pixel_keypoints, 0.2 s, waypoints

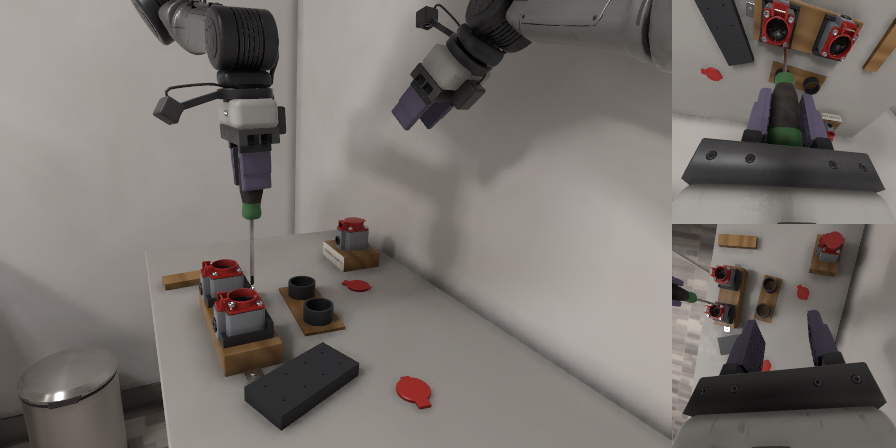R 120 -163 622, -51 55 66, 70 -19 69, 50. L -115 -63 570, 1 95 32, -47 -28 84, 29. Base. Camera 372, 4 -95 -30

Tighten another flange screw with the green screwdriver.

R637237500 L410292495410428474421431528 B500500500
